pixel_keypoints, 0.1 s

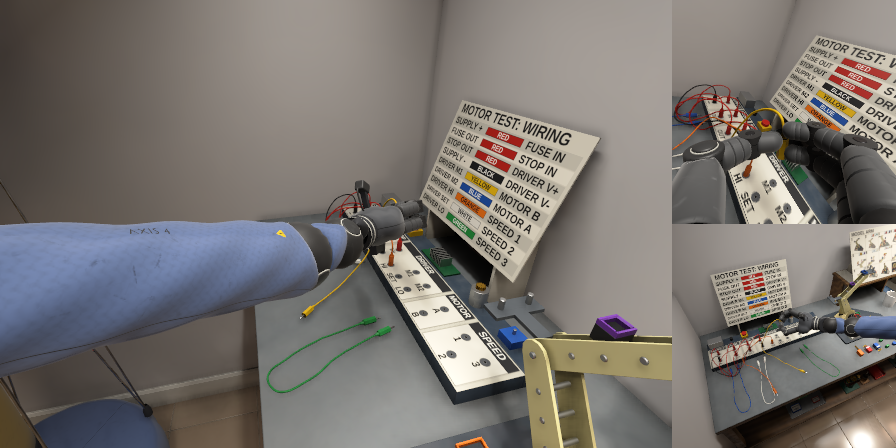R 135 -23 748, 50 -20 84, 84 -10 -53, 0, tips 0 -13 159, 15 7 160, -15 12 161. Base. Camera 538, 0 -88 -47

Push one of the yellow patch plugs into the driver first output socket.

R551545556569516541575516546t500517488i500488492m500485492
